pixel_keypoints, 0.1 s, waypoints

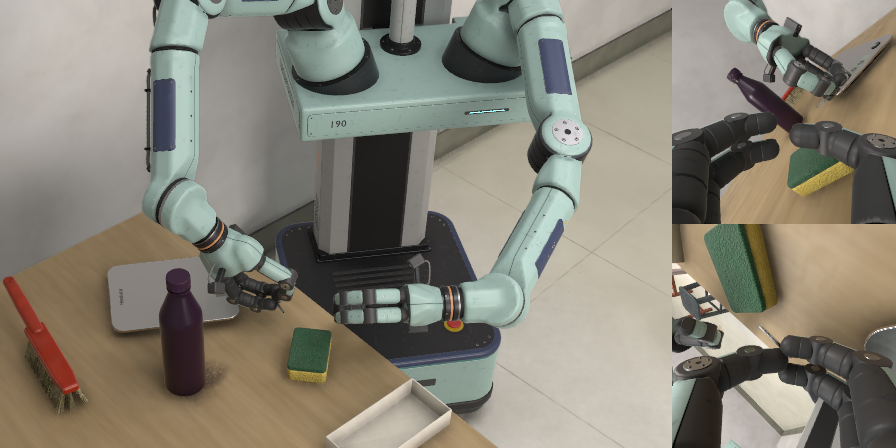R -99 130 1930, 56 59 58, -79 16 59, 0, tips 0 -7 158, 15 6 159, -15 5 159. L -2 140 1851, -99 4 -9, -9 10 99, 10, tips 0 17 158, 15 -16 160, -15 -16 160. Camera 1390, 4 -77 -64

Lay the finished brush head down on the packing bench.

R425551505446626510435625507t500503499i500499499m500499499 L569620500497626498499625501t500499500i500500500m500500500
